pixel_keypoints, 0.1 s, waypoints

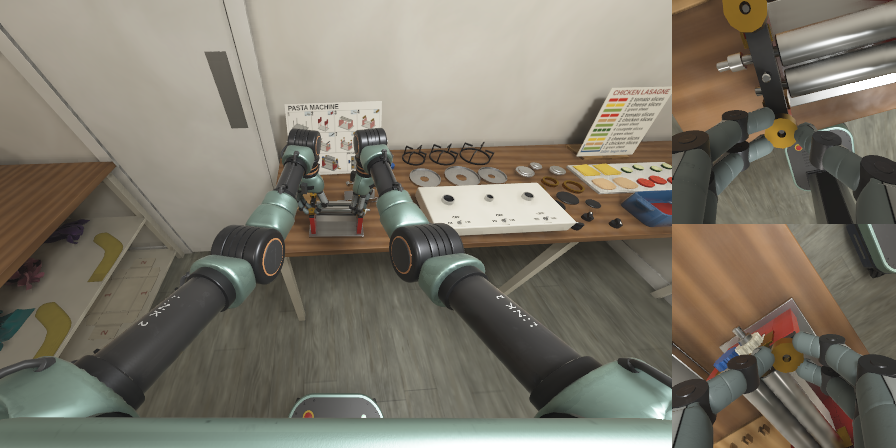R 85 -51 757, 0 65 76, -51 65 -56, 14, tips 0 -16 145, 12 14 146, -12 16 146. L -79 -49 755, 0 65 76, 96 22 -19, 14, tips 0 16 145, 12 -15 146, -12 -15 146. Base. Head 0 49. Camera 671, 0 -65 -76

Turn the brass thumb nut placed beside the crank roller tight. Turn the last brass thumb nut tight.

R528432499527474490522477508t500520491i500485494m500486494 L472433499477478497473474501t500481492i500514495m500516494 B501500500 E505499
